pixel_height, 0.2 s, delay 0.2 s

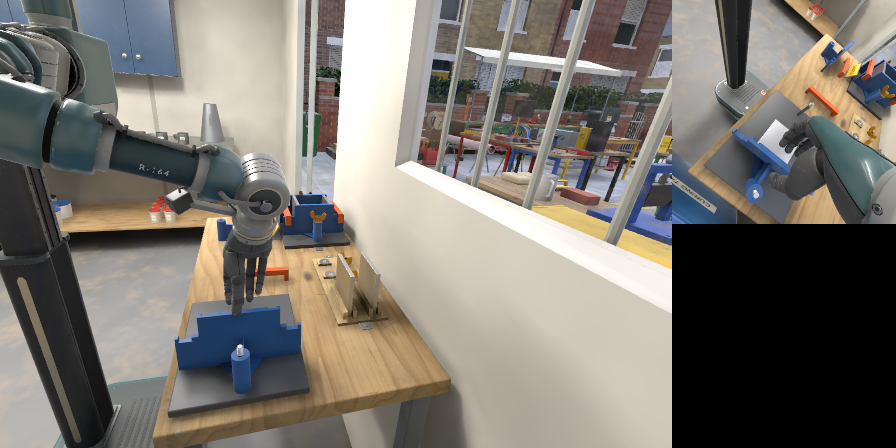R -149 338 457, 0 95 -30, -38 28 88, 40, tips 16 19 124, 21 76 125, 6 72 126, -13 74 122, -28 72 110. Base. Camera 478, 2 38 93, 100 -6 0

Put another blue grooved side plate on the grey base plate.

R234294153500500500500t500500500i500499500m499502500r500501500l500504499 B500500500
